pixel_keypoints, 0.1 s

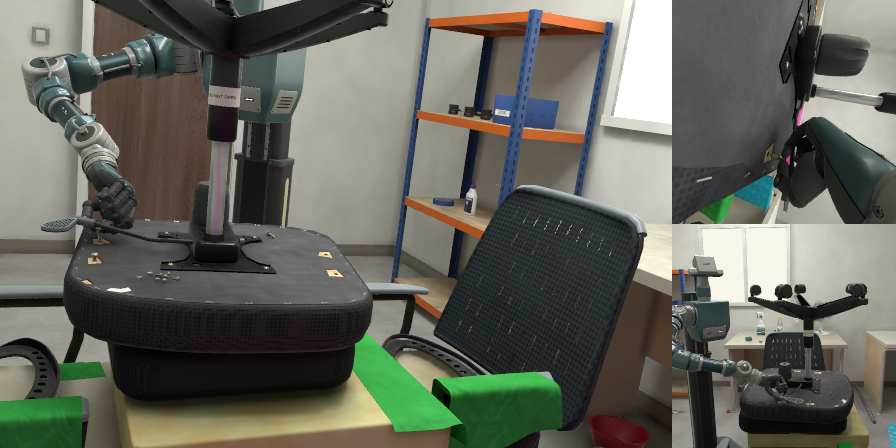R -417 13 1195, -25 71 -66, 97 16 -20, 0, tips 17 35 106, 19 55 108, 7 44 67, -10 42 59, -22 41 53. Camera 1144, 11 -97 -21

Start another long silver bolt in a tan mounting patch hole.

R293444501256510501268514500t500503499i500497498m500500500r500500500l500500500
